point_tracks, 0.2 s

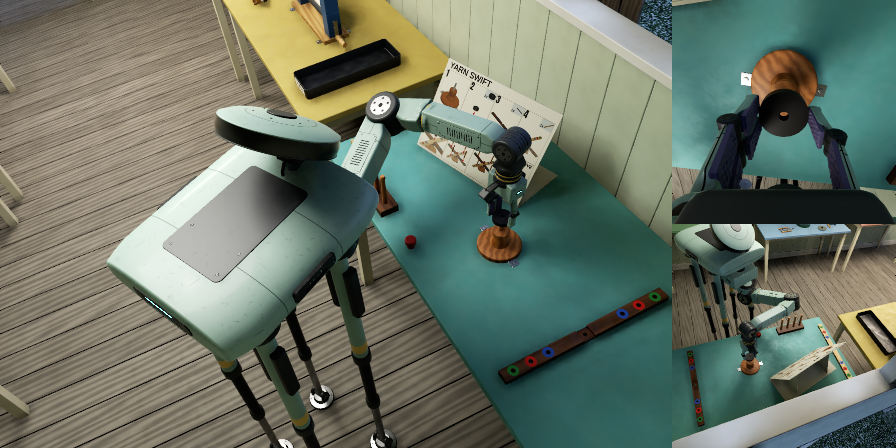R 444 -26 1509, 14 64 76, 53 60 -60, 52. Base. Camera 1317, -14 -64 -75
0: (505.9, 182.0, 1.418)
1: (492.5, 205.5, 1.530)
2: (511.6, 221.4, 1.487)
base: (0.000, 0.000, 0.000)

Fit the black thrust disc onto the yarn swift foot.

0: (505.7, 183.6, 1.423)
1: (493.8, 208.2, 1.532)
2: (509.8, 221.5, 1.495)
